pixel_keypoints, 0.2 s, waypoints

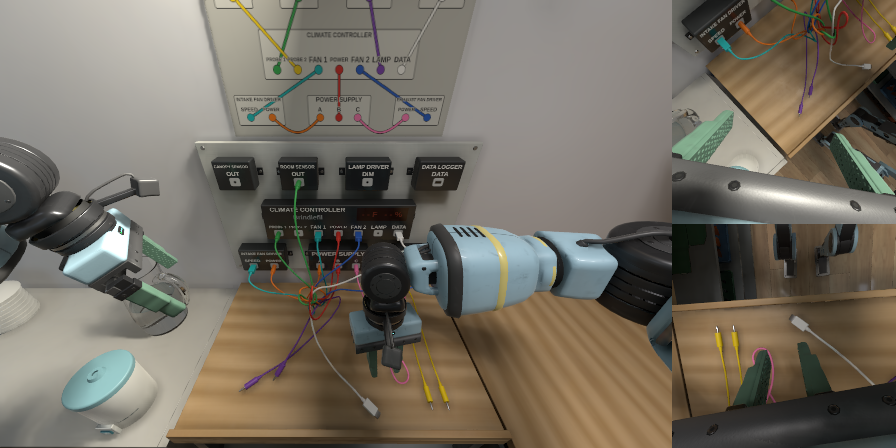R 90 265 418, 8 93 37, -99 13 -11, 32. L -268 93 362, 30 65 69, 58 45 -68, 110. Base. Head 0 34. Camera 579, 0 -83 -55

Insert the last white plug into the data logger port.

R540661492555717519533738494 L256516501 B500500500
